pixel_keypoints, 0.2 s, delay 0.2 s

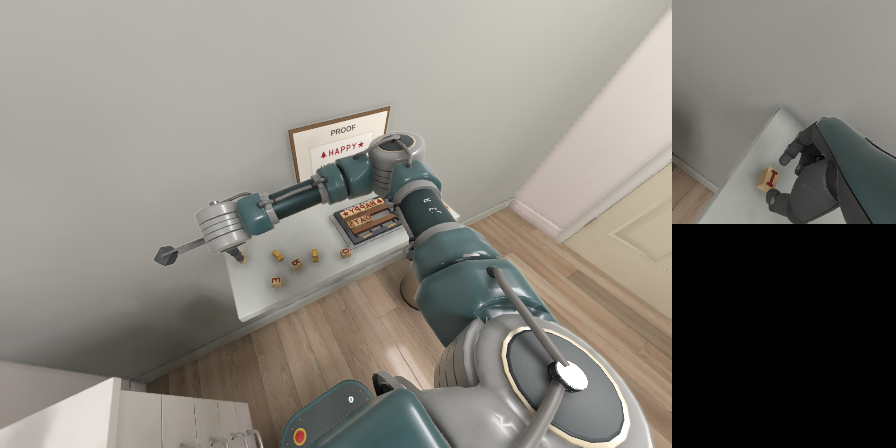R -256 69 578, 1 64 77, -55 -64 54, 17, tips 14 24 124, 15 69 125, 6 43 74, -10 40 66, -22 39 59. Camera 1383, 0 -64 -77

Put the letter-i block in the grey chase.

R385499521405549520400534518t500499500i500499500m500500500r500500499l500500499
